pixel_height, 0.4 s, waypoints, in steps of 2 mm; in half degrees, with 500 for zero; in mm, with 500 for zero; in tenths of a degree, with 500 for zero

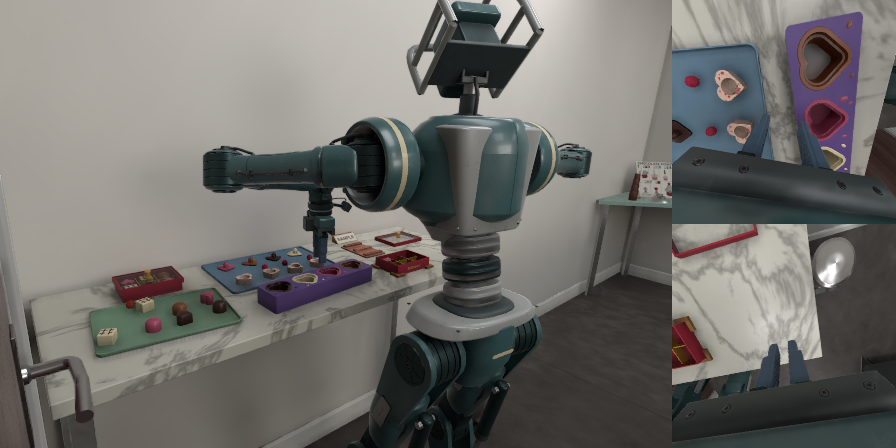R 446 331 1387, -1 100 -1, 78 1 62, 13. L -33 381 1100, 1 100 0, 34 0 -94, 39. Base. Camera 1331, 1 25 97, 100 -3 0

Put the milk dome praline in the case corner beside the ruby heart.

R462218500500500500500 L271263475499465501500 B500500500
